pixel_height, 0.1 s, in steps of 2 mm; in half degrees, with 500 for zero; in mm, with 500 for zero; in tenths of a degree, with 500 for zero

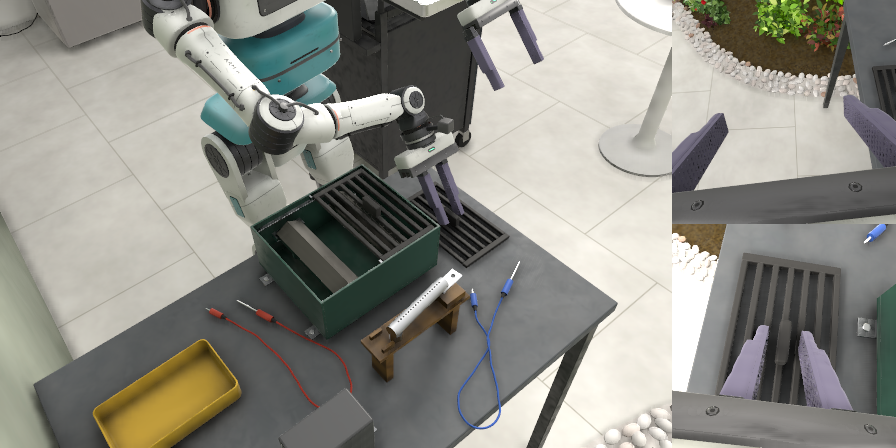R 181 929 883, 35 82 -46, -80 0 -60, 34. L 340 727 1107, 44 75 -50, -74 0 -67, 128. Base. Camera 1718, -5 73 68, 100 7 0

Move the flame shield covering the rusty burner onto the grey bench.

R449209401500500500540 L516069496 B500500500
